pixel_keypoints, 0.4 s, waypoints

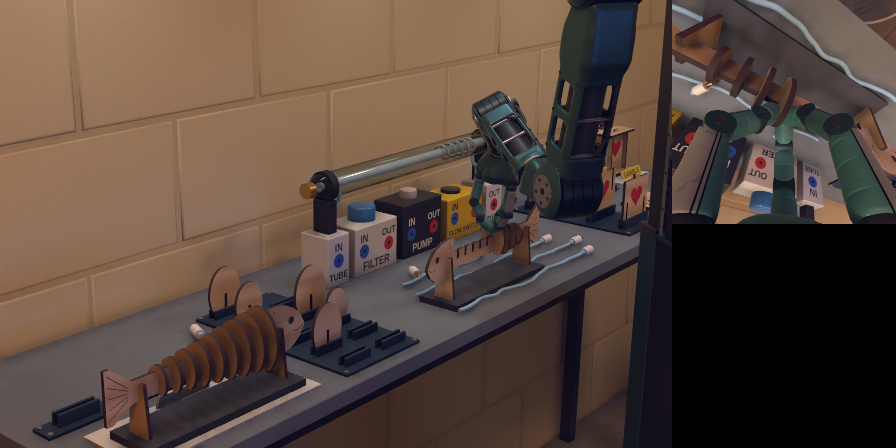R 295 2 2063, -13 91 39, -65 22 -72, 0, tips 0 -13 152, 5 3 150, -5 3 150. Base. Camera 711, 0 -96 -29

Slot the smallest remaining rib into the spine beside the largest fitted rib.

R666411500656499499652501501t500499500i501500500m499500500 B500500500
